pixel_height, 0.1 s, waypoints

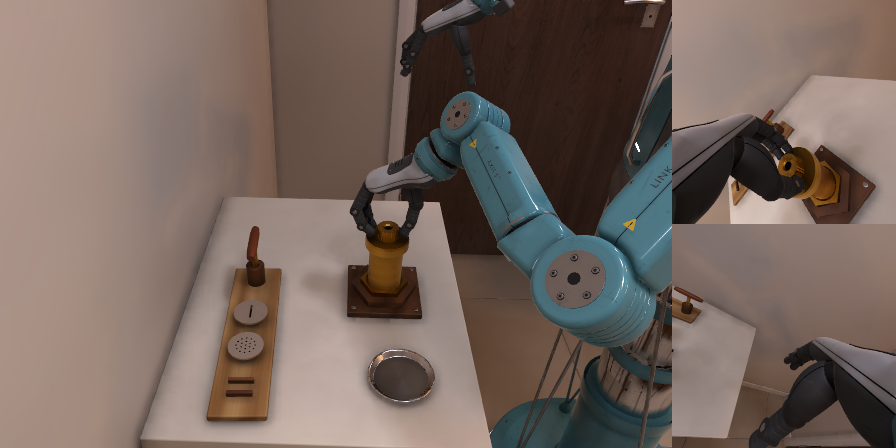R 183 367 973, 0 100 0, -90 0 44, 96, tips 15 -13 123, 21 106 124, 4 106 125. L 86 519 722, 0 100 0, 97 0 -23, 36, tips 16 -21 124, 24 -72 126, 6 -72 125. Base. Camera 657, 1 58 81, 100 -1 0

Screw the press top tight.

R437073290t500501500 L387226138499436500487t500491500i500506500m500505500 B500500500
